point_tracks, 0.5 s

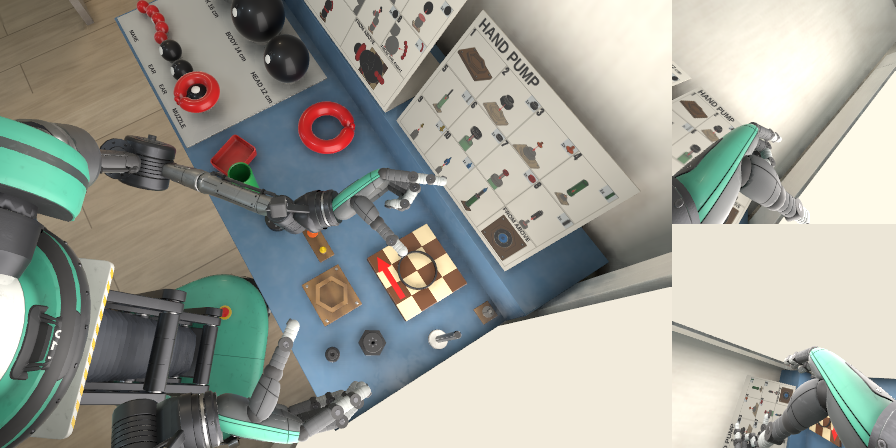R -12 165 521, 65 -71 26, 71 69 12, 96, tips 15 -12 123, 21 106 124, 4 106 125, -13 107 122, -28 104 102. L 124 -14 642, 82 48 -32, -47 88 11, 72, tips 15 12 123, 15 -106 124, 6 -44 75, -10 -40 66, -22 -39 60. Camera 1759, 0 -31 -95
0: (255.2, 445.6, 0.489)
1: (290.3, 328.7, 0.514)
2: (359.3, 392.3, 0.528)
3: (0.015, -0.012, 0.123)
4: (0.021, 0.106, 0.124)
5: (0.004, 0.106, 0.125)
6: (-0.013, 0.107, 0.122)
7: (-0.028, 0.104, 0.102)
10: (351.2, 177.5, 0.680)
11: (403.5, 240.8, 0.647)
12: (434.0, 186.2, 0.637)
13: (0.015, 0.012, 0.123)
14: (0.015, -0.106, 0.124)
15: (0.006, -0.044, 0.075)
16: (-0.010, -0.040, 0.066)
17: (-0.022, -0.039, 0.060)

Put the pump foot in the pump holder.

0: (254.9, 445.6, 0.489)
1: (290.0, 328.7, 0.514)
2: (359.0, 392.2, 0.528)
10: (370.1, 213.7, 0.786)
11: (375.0, 285.2, 0.772)
12: (422.4, 263.9, 0.766)
14: (0.016, -0.106, 0.124)
16: (-0.010, -0.041, 0.067)
17: (-0.021, -0.040, 0.061)
